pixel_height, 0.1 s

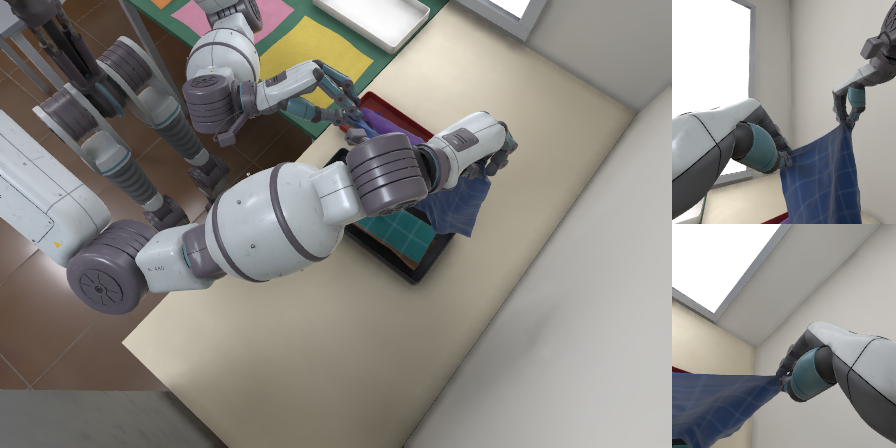R 232 667 343, 43 90 6, 74 -39 55, 0, tips 20 52 151, 29 67 153, 6 67 153. L 28 726 478, 84 51 -20, -53 70 -48, 0, tips 20 -49 154, 28 -65 155, 6 -62 154. Base. Camera 1047, 0 94 34, 100 0 0

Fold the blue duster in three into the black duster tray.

R477168364505496502500t504512496i500491497m500497499 L350110321506504505500t503477492i501517494m501506497 B500500500
